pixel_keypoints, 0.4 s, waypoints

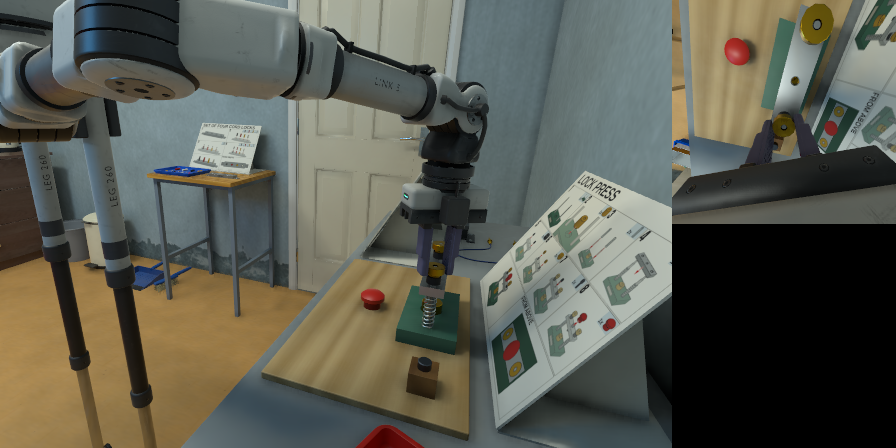R 149 63 538, -4 95 30, 99 -1 16, 28. Base. Camera 352, 4 -95 -29

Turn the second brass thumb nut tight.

R608443500576556522620565478 B500500500
